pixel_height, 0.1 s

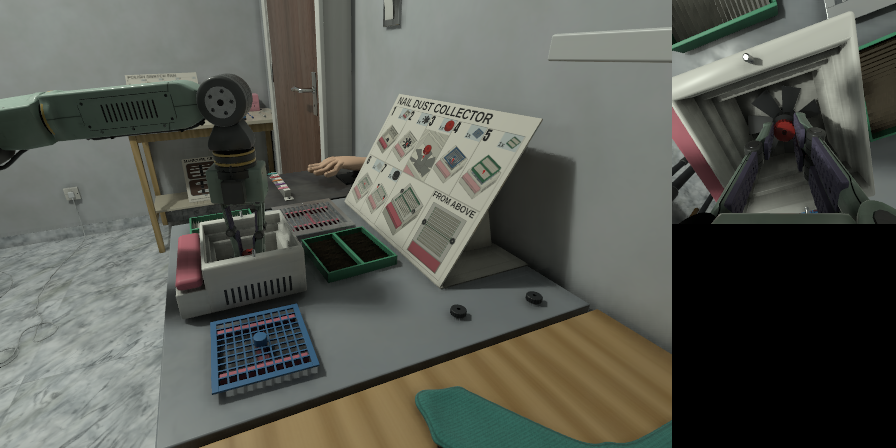R -160 303 553, 0 100 0, 100 -1 3, 24. Base. Camera 362, -1 43 90, 100 3 0

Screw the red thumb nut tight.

R248247058500562501488 B500500500
